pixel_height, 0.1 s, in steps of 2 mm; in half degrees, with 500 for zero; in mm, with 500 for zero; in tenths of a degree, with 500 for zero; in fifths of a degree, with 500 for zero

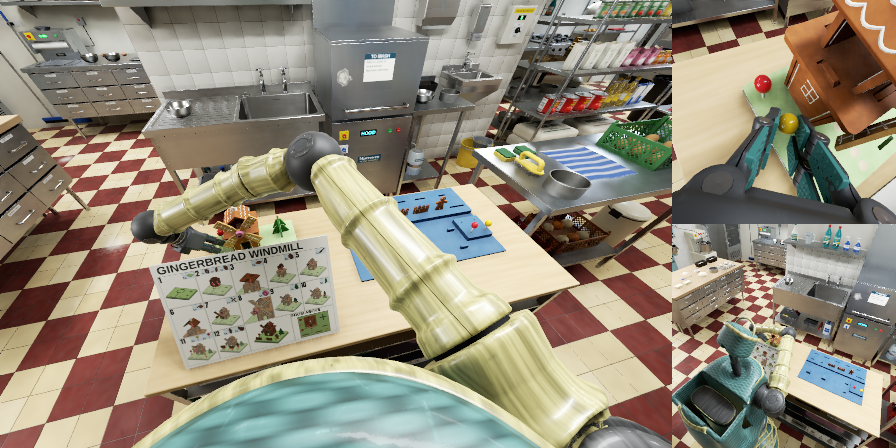R -425 646 538, 24 86 45, 89 -1 -45, 21. Base. Head -8 45. Camera 1565, 0 71 70, 100 0 0

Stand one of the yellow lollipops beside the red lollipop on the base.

R215246455500500500491 E500500
